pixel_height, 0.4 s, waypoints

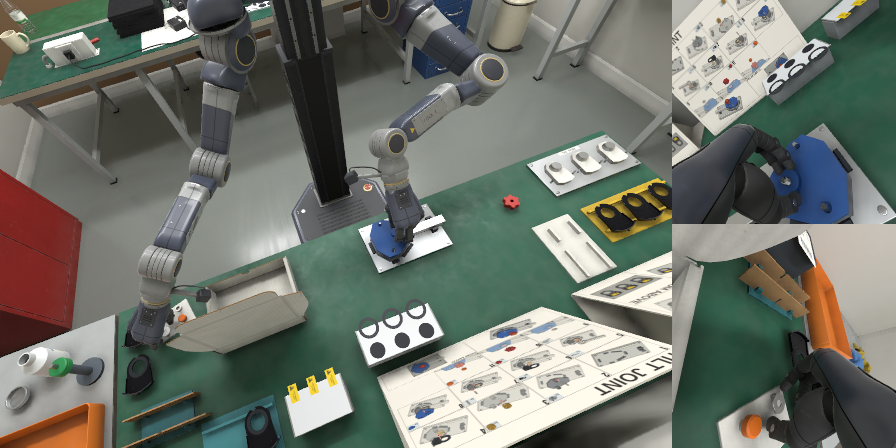R -521 758 169, -34 94 9, -27 0 -96, 20, tips 15 22 124, 15 71 125, 6 43 74, -10 40 66, -21 39 60. L 80 720 398, -2 100 -1, -34 0 94, 25, tips 15 -23 124, 24 -61 125, 6 -64 124, -10 -43 56, -22 -42 51. Base. Camera 778, -10 85 51, 99 11 0

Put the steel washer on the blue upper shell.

R164330020501499500492t500507500i499497500m500500499r500500499l499500500 L396231059500501499487t501499500i500500500m500500500r500500500l500500500 B500500500
